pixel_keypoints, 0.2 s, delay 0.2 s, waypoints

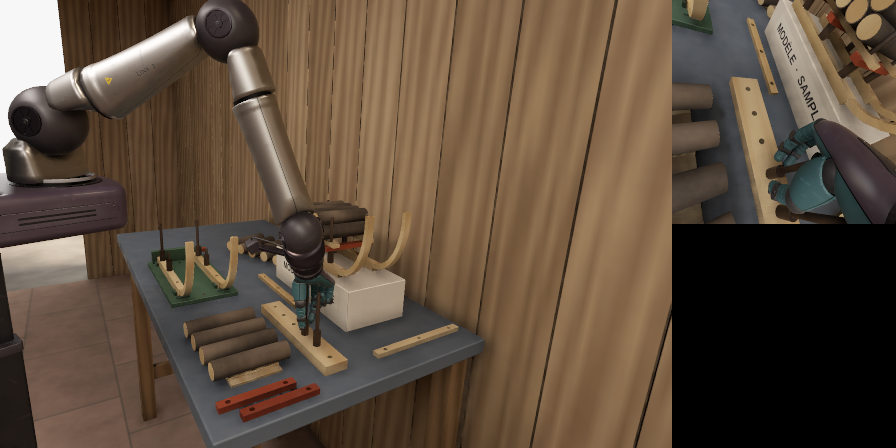R -66 201 867, -6 99 16, 20 -14 97, 24, tips 15 27 125, 24 67 126, 6 66 126, -10 40 66, -21 39 59. Base. Camera 465, 4 -97 -24

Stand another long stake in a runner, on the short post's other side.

R471558501466644508470636494t500506500i500493500m500494500r500500500l501500499
